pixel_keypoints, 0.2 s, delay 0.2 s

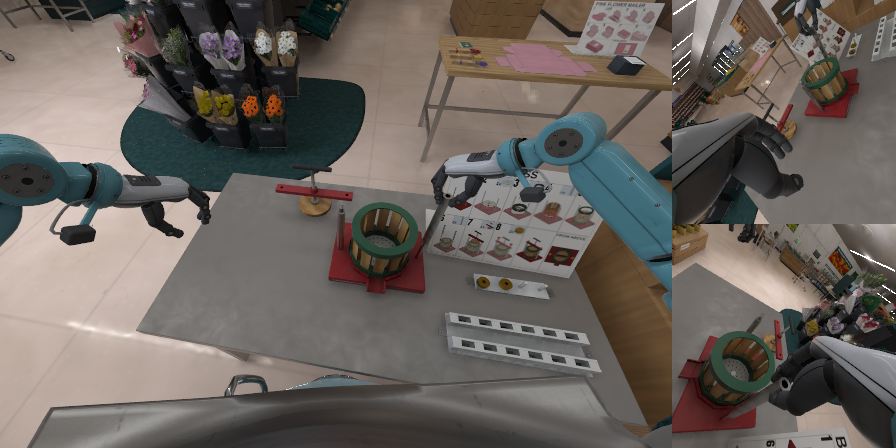R 246 -55 547, -3 59 81, -78 -52 35, 10, tips 15 33 124, 25 57 126, 6 59 125. L -286 0 482, 0 60 80, -67 59 -44, 34, tips 15 -22 124, 24 -72 125, 6 -72 125. Base. Head -3 53. Camera 696, 0 -60 -80

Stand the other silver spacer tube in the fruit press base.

R618441627602496609595490602t502515495i498491497m500493497 L318431500342510503366488497t500501500i500500500m500501500 B500500500
